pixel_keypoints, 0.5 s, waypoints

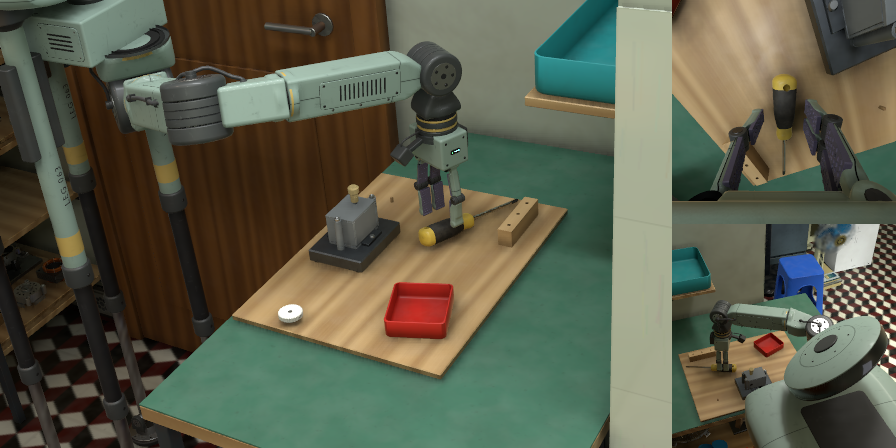R 174 -25 1812, 12 85 51, -55 -38 75, 52. Base. Camera 1008, -11 -85 -52

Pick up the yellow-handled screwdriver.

R602406509620516509594490509 B500500500
